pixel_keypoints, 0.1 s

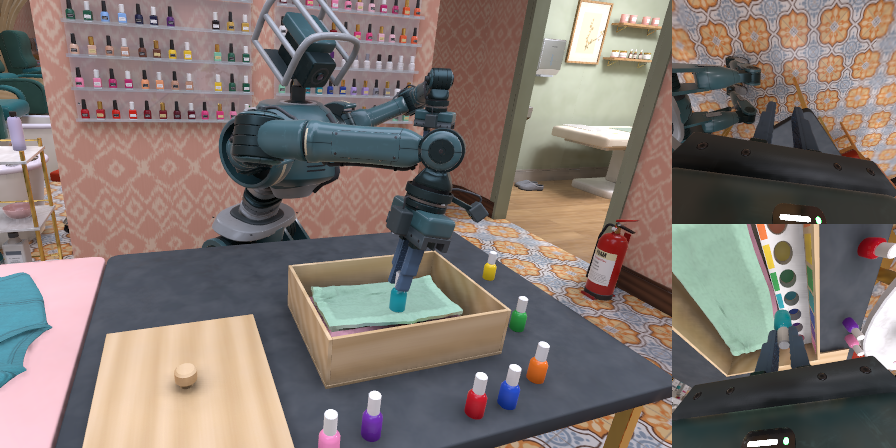R 100 87 692, -25 93 28, 34 36 -87, 15. L 285 -217 1335, -5 93 36, 87 22 -43, 23. Base. Camera 457, 6 -93 -36

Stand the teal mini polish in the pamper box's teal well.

R590494494563595491572608496 L598331500 B500500500
